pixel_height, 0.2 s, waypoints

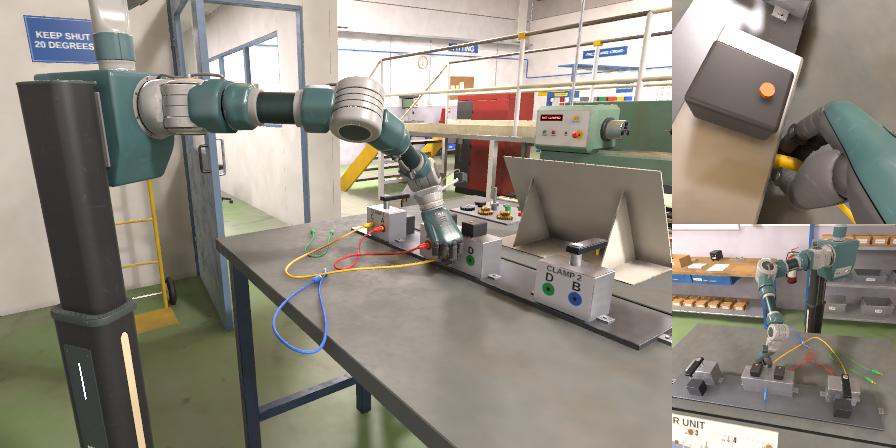R 273 372 1031, 7 93 35, 35 30 -88, 0, tips 15 44 122, 23 53 124, 6 46 122, -10 43 56, -22 42 51. Base. Camera 415, -1 26 97, 100 2 0

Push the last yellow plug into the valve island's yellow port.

R450254050501499499500t507539474i496480489m498484489r499500501l501500500 B500500500
